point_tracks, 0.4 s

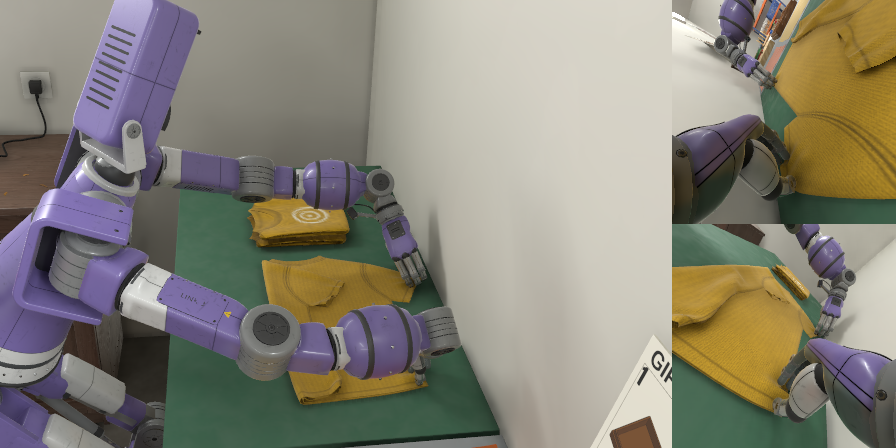R 155 288 1458, 10 83 55, -19 -53 83, 20, tips 15 31 123, 21 66 125, 4 68 125, -12 65 122. L 171 122 1749, 39 81 44, -11 -44 89, 25, tips 15 -29 123, 21 -68 125, 4 -69 125, -12 -67 122. Base. Camera 985, 4 -87 -50
0: (412.8, 325.7, 1.392)
1: (418.6, 379.9, 1.441)
2: (412.8, 365.4, 1.475)
3: (0.015, 0.031, 0.123)
4: (0.021, 0.066, 0.125)
5: (0.004, 0.068, 0.125)
6: (-0.012, 0.065, 0.122)
10: (390.6, 234.1, 1.696)
11: (407.3, 270.9, 1.769)
12: (411.2, 280.6, 1.729)
13: (0.015, -0.029, 0.123)
14: (0.021, -0.068, 0.125)
15: (0.004, -0.069, 0.125)
16: (-0.012, -0.067, 0.122)
base: (0.000, 0.000, 0.000)

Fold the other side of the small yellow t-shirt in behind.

0: (412.3, 325.7, 1.395)
1: (416.6, 376.2, 1.453)
2: (413.6, 368.8, 1.470)
3: (0.017, 0.045, 0.119)
4: (0.020, 0.056, 0.123)
5: (0.004, 0.061, 0.123)
6: (-0.012, 0.060, 0.122)
10: (391.0, 234.7, 1.695)
11: (408.5, 273.8, 1.759)
12: (410.5, 278.9, 1.738)
13: (0.016, -0.043, 0.120)
14: (0.021, -0.058, 0.123)
15: (0.004, -0.064, 0.124)
16: (-0.012, -0.063, 0.122)
